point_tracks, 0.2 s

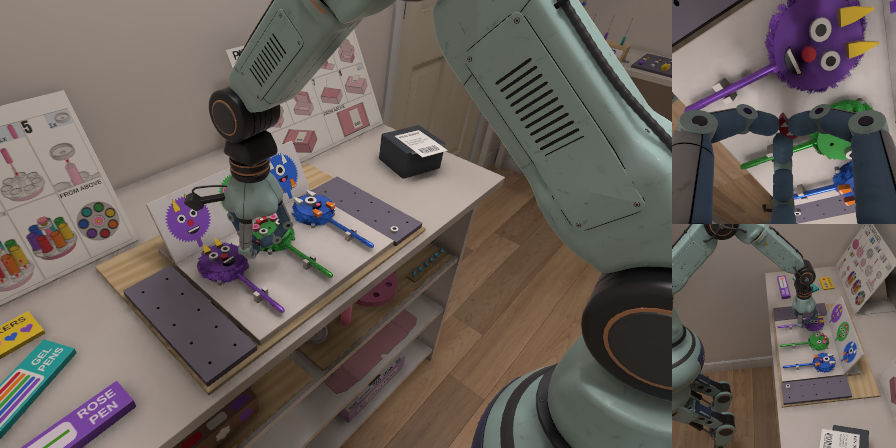R -135 40 786, -4 79 61, 16 -60 78, 9, tips 0 -13 132, 11 6 132, -11 5 132. Base. Camera 606, 4 -78 -62
0: (251.3, 188.0, 0.712)
1: (254.1, 251.8, 0.774)
2: (259.1, 241.0, 0.797)
3: (0.000, -0.013, 0.132)
4: (0.011, 0.006, 0.132)
5: (-0.011, 0.005, 0.132)
base: (0.000, 0.000, 0.000)

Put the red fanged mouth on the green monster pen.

0: (266.3, 174.9, 0.747)
1: (268.1, 235.0, 0.813)
2: (271.7, 228.2, 0.829)
3: (0.000, -0.009, 0.130)
4: (0.003, 0.003, 0.127)
5: (-0.003, 0.002, 0.127)
